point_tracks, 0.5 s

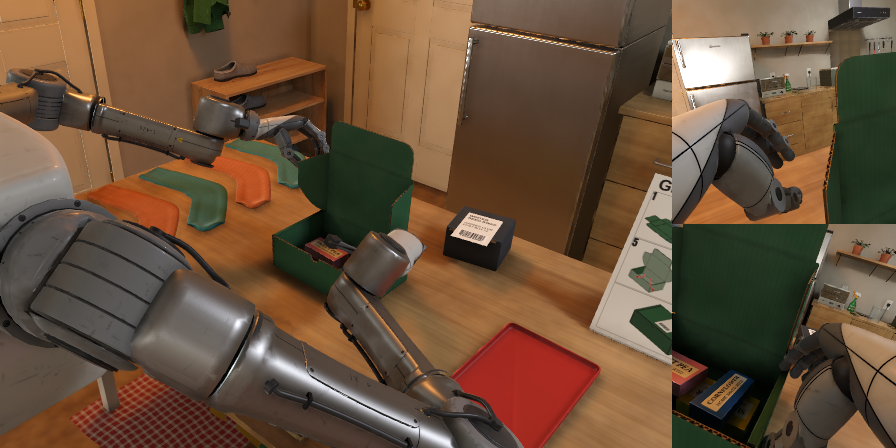R 94 85 1111, -10 52 85, 61 -64 47, 76, tips 11 5 134, 25 98 135, 6 97 135, -11 97 131. L -45 -137 1288, 60 76 25, -68 65 -34, 30, tips 15 -28 134, 25 -73 136, 7 -74 135, -12 -74 131. Base. Camera 700, 3 -86 -50
0: (397.7, 236.1, 1.010)
1: (370.5, 285.9, 1.089)
2: (399.6, 251.4, 1.134)
3: (0.011, 0.005, 0.134)
4: (0.025, 0.098, 0.135)
5: (0.006, 0.097, 0.135)
6: (-0.011, 0.097, 0.131)
10: (279.9, 115.4, 1.258)
11: (306.4, 166.9, 1.279)
12: (322.2, 152.9, 1.297)
13: (0.015, -0.028, 0.134)
14: (0.025, -0.073, 0.136)
15: (0.007, -0.074, 0.135)
16: (-0.012, -0.074, 0.131)
base: (0.000, 0.000, 0.000)

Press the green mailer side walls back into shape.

0: (398.2, 238.3, 1.013)
1: (372.7, 285.8, 1.094)
2: (397.3, 257.2, 1.133)
3: (0.011, 0.006, 0.134)
4: (0.024, 0.086, 0.135)
10: (285.1, 124.2, 1.221)
11: (312.5, 176.9, 1.242)
12: (328.6, 162.3, 1.259)
13: (0.014, -0.028, 0.134)
16: (-0.012, -0.075, 0.131)
